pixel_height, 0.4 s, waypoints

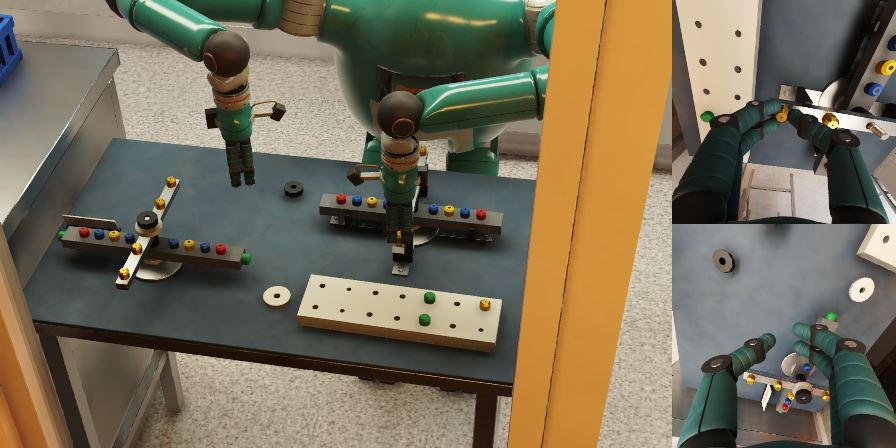R -202 1152 1437, 0 100 0, 15 0 -99, 18, tips 0 -18 145, 12 17 146, -12 18 147. L 61 1204 1335, 0 100 0, 8 0 100, 6, tips 0 12 145, 12 -11 146, -12 -12 146. Base. Camera 1303, -2 66 75, 100 4 0

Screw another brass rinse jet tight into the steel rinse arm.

R240171152t500501500i500500500m500500500 L400230099500598500499t500501500i500499500m500499500 B500500500
